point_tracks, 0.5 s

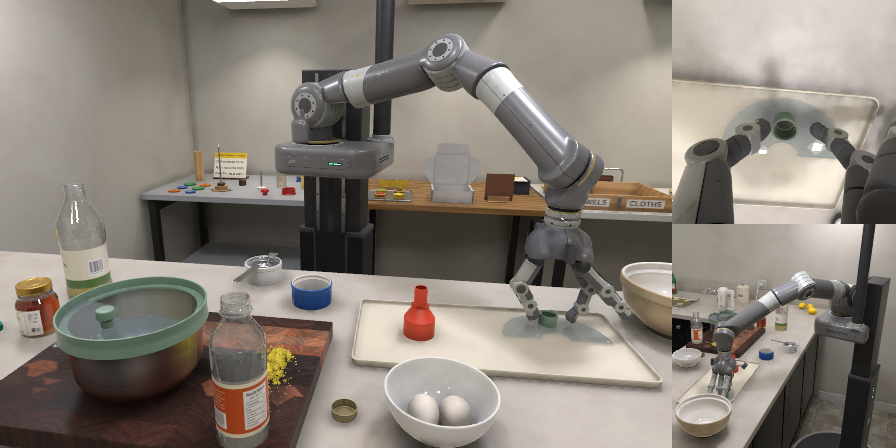R 414 168 889, -1 96 28, 100 3 -9, 50, tips 0 -29 176, 30 127 155, 0 44 178, -30 127 155. Base. Camera 445, 0 -96 -28
0: (556.3, 250.9, 0.855)
1: (529.0, 308.2, 0.892)
2: (566.3, 309.9, 0.886)
3: (0.000, -0.029, 0.176)
4: (0.030, 0.127, 0.155)
5: (0.000, 0.044, 0.178)
6: (-0.030, 0.127, 0.155)
base: (0.000, 0.000, 0.000)

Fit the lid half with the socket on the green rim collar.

0: (556.4, 252.1, 0.855)
1: (529.3, 309.4, 0.892)
2: (566.7, 311.0, 0.886)
4: (0.030, 0.127, 0.154)
6: (-0.030, 0.126, 0.155)
